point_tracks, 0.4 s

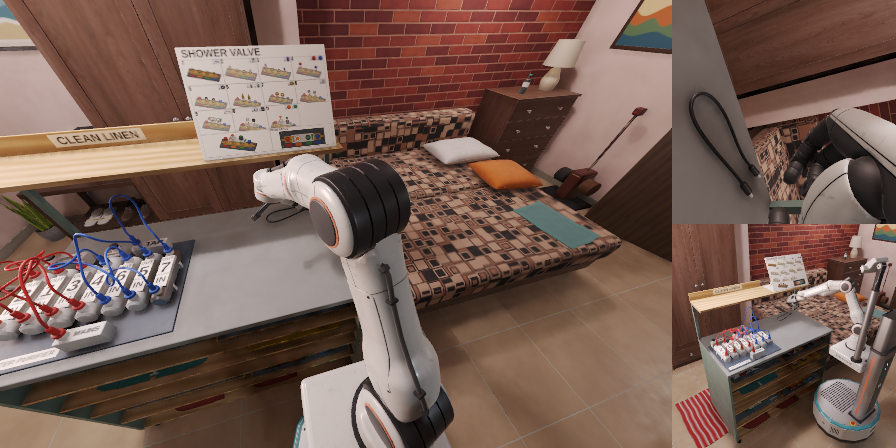R -153 -93 909, 44 33 83, -53 -65 54, 16, tips 25 40 154, 24 93 156, 9 62 105, -14 57 94, -30 55 84. Base. Head -15 43. Camera 1542, 0 -73 -68
0: (277.9, 186.0, 0.809)
1: (299.2, 202.7, 0.899)
2: (295.3, 197.3, 0.919)
3: (0.025, 0.040, 0.154)
4: (0.024, 0.093, 0.156)
5: (0.009, 0.062, 0.105)
6: (-0.014, 0.057, 0.094)
7: (-0.030, 0.055, 0.084)
base: (0.000, 0.000, 0.000)
head: (-0.262, 0.750)

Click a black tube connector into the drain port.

0: (278.0, 189.4, 0.845)
1: (301.4, 201.6, 0.933)
2: (297.3, 196.7, 0.953)
3: (0.025, 0.040, 0.155)
5: (0.009, 0.062, 0.106)
7: (-0.030, 0.055, 0.085)
